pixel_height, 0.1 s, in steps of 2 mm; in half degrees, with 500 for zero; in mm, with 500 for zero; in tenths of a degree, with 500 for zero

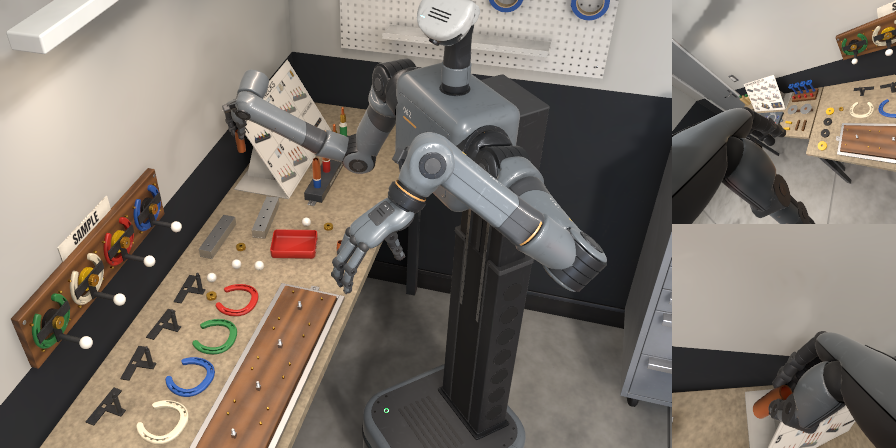R -327 1187 1925, 0 100 1, -56 -1 83, 13, tips 17 29 123, 25 59 125, 6 60 125, -14 42 57. L 30 887 993, 0 100 0, 90 0 44, 96, tips 17 13 122, 29 -106 123, 6 -107 125, -18 -107 121. Base. Camera 2318, -2 63 78, 100 3 0

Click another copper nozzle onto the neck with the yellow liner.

R248127567500488500487t503520494i499489496m500491495r500499501 L369263715 B500500500
